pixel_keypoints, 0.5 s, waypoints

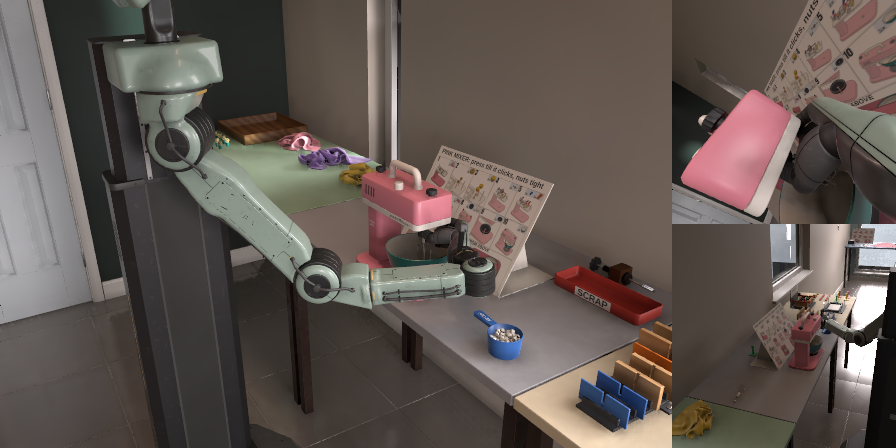R 219 -1 1519, -74 -28 62, 68 -27 68, 0, tips 20 46 128, 25 64 132, 8 55 76, -14 51 67. Base. Camera 1549, -3 -92 -39

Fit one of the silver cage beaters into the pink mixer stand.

R626519499582499496588494500t501505497i502491494m500500500r500500500 B500500500
